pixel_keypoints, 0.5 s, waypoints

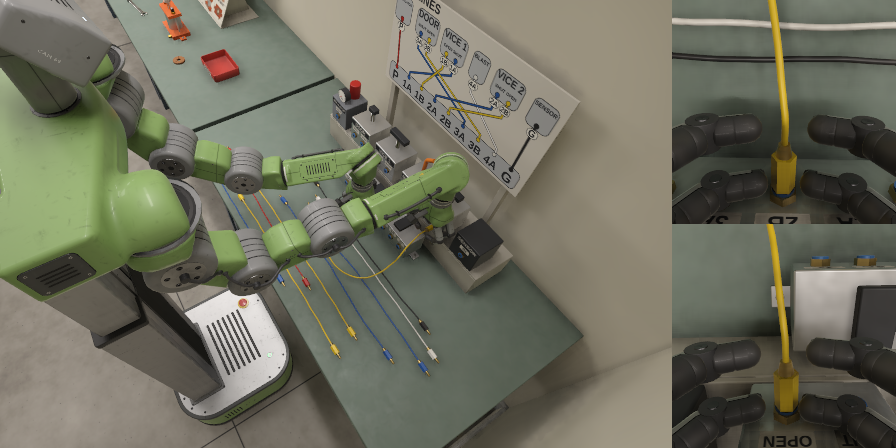R 253 18 1090, 0 53 85, -54 -72 44, 24, tips 18 -20 131, 18 20 130, -18 16 129, -18 -19 130. L 75 -33 1228, 2 52 86, -53 -72 45, 24, tips 19 20 131, 18 -20 131, -18 -17 130, -18 18 130. Base. Camera 1049, 2 -54 -84

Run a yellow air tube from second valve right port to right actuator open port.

R599466483594511486586497483t500501500i500499500m500507503r500501500 L524443487520472486526484489t500499500i500501500m500494502r500505502 B500500500
